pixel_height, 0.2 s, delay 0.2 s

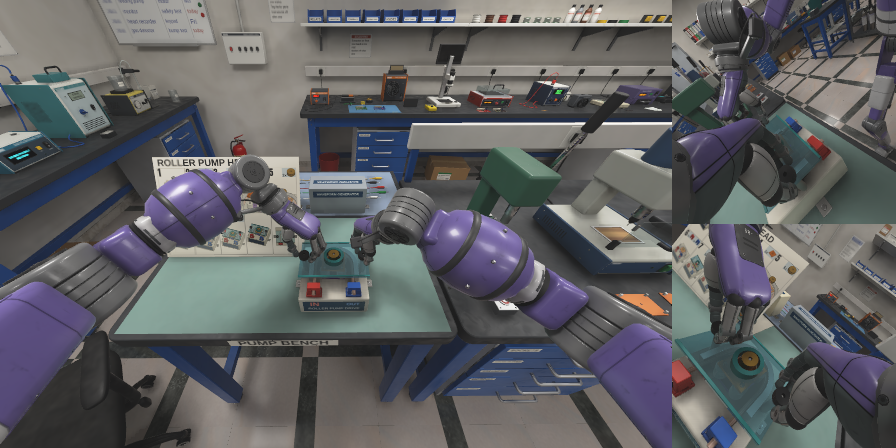R 68 419 364, 1 100 -1, -27 2 96, 24, tips 15 27 125, 25 66 126, 7 67 125, -10 40 60. L -77 417 363, -1 100 0, -98 -1 20, 25, tips 15 -26 125, 24 -66 126, 6 -66 125, -10 -40 62. Base. Head 0 41. Camera 545, 0 66 75, 100 0 0

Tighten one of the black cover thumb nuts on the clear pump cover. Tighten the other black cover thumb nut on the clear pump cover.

R363253126500396502508t500496500i499506499m500504500r500500505 L304253128502397499508t500503500i499495500m500496500r500500503 B500500500
